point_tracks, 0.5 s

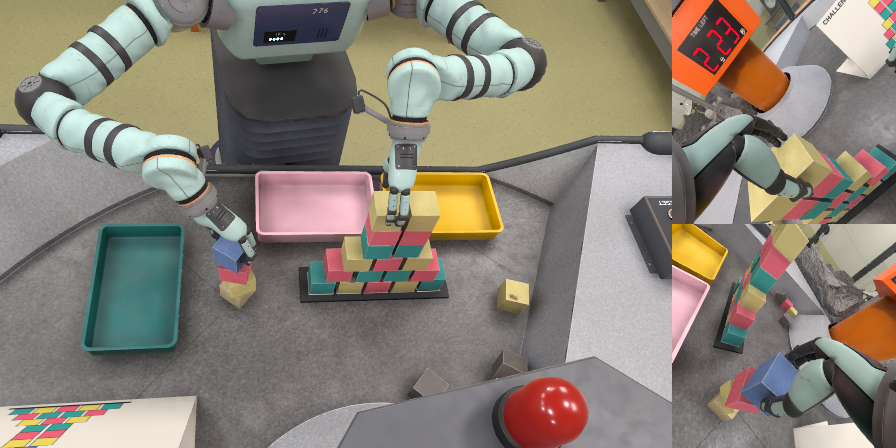R -180 40 941, -13 53 84, 86 48 -17, 45, tips 13 11 105, 18 68 105, 4 69 105. L 89 -37 894, -12 54 83, -8 -84 53, 63, tips 13 -2 105, 18 -77 105, 3 -77 105. Base. Camera 1031, 13 -53 -84
0: (229.1, 208.2, 0.840)
1: (216.5, 237.0, 0.946)
2: (246.9, 255.2, 0.935)
3: (0.013, 0.011, 0.105)
4: (0.018, 0.068, 0.105)
5: (0.004, 0.069, 0.105)
10: (404.8, 153.8, 0.794)
11: (385.3, 180.5, 0.916)
12: (391.7, 221.4, 0.872)
13: (0.013, -0.002, 0.105)
14: (0.018, -0.077, 0.105)
15: (0.003, -0.077, 0.105)
base: (0.000, 0.000, 0.000)

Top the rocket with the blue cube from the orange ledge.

0: (261.1, 171.0, 0.772)
1: (251.4, 205.1, 0.881)
2: (269.3, 227.0, 0.864)
3: (0.013, 0.026, 0.102)
4: (0.017, 0.058, 0.104)
5: (0.004, 0.064, 0.105)
10: (430.2, 115.8, 0.785)
11: (408.9, 147.8, 0.907)
12: (412.0, 187.3, 0.863)
15: (0.004, -0.077, 0.105)
